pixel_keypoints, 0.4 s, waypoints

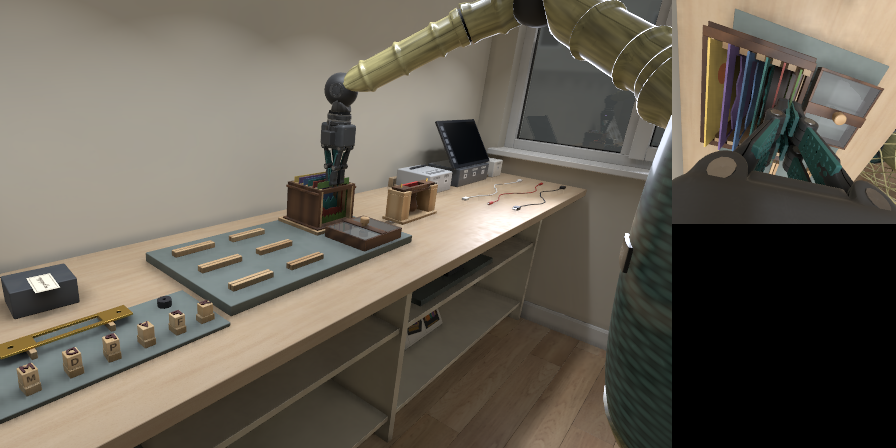R -3 -125 1206, -7 94 32, 75 26 -61, 1. Camera 424, 7 -95 -32

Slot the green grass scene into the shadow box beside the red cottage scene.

R501364500493428505504433495
